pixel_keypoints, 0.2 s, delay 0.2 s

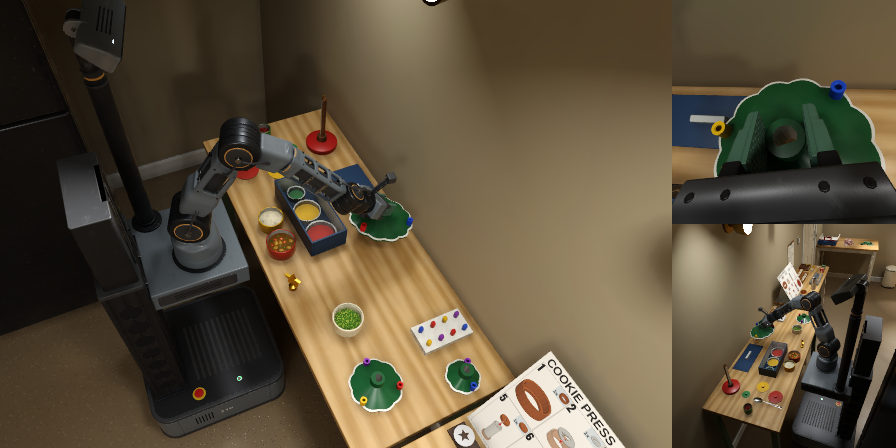R 147 -58 1590, 61 6 79, 59 63 -50, 37. Base. Camera 1397, 6 -61 -79

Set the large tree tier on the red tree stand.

R510411513533418506541432507 B500500500
